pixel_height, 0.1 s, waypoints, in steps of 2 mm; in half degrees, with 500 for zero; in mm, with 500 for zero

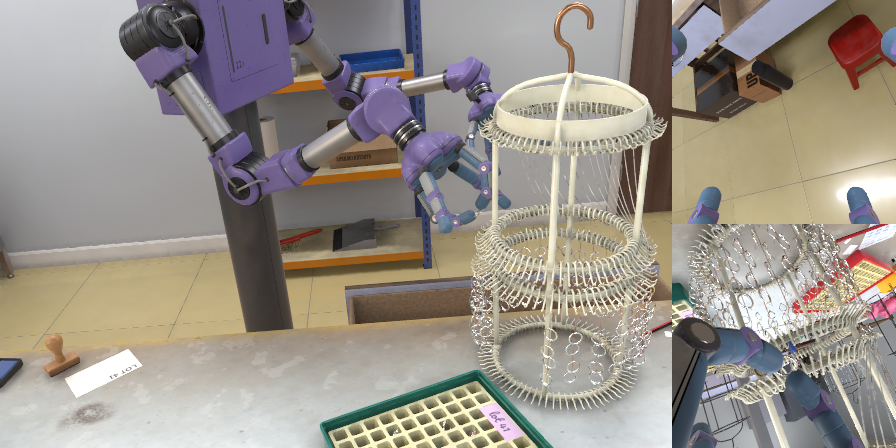R 207 467 990, 53 62 -57, 62 -75 -24, 11, tips 0 -15 163, 121 0 175, 0 16 162, -126 0 173. L 415 560 1579, 22 64 -74, -96 1 -27, 195, tips 0 110 179, 110 0 179, 0 -110 179, -110 0 179. Camera 1458, -4 42 91, 99 11 0

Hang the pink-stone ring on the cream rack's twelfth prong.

R488213496500500499489t500504496i500500500m499496497r495500496 L508149449500500500500
